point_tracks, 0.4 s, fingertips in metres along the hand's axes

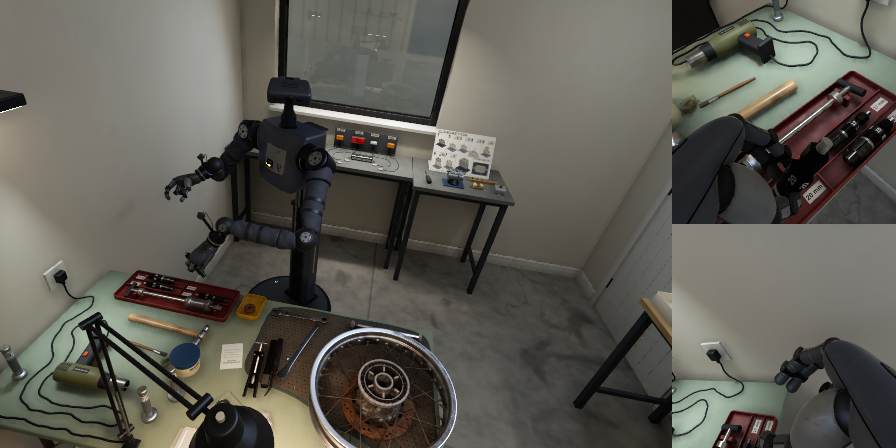R -683 -112 1584, -22 90 -37, -98 -19 11, 47, tips 15 16 124, 24 77 125, 6 78 125, -10 40 66, -21 39 60. L -565 161 1503, -40 54 74, 50 -55 67, 17, tips 14 -31 123, 23 -64 125, 4 -63 125, -10 -43 56, -22 -42 51. Base. Camera 1157, 11 -83 -54
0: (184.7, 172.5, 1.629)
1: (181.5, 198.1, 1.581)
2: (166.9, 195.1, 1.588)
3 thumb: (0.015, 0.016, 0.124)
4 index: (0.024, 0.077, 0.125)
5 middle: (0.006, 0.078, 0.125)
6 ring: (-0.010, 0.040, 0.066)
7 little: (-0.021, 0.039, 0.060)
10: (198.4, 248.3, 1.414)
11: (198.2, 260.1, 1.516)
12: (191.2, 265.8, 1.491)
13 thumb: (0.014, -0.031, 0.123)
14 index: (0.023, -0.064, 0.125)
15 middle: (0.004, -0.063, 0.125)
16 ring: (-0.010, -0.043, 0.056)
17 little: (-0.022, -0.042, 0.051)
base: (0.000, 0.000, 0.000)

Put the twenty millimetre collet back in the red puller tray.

0: (184.7, 172.5, 1.629)
1: (181.6, 198.0, 1.581)
2: (166.9, 195.1, 1.588)
10: (198.6, 244.5, 1.434)
11: (202.5, 263.8, 1.520)
12: (199.2, 267.4, 1.503)
13 thumb: (0.019, -0.067, 0.106)
14 index: (0.021, -0.044, 0.117)
15 middle: (0.006, -0.047, 0.117)
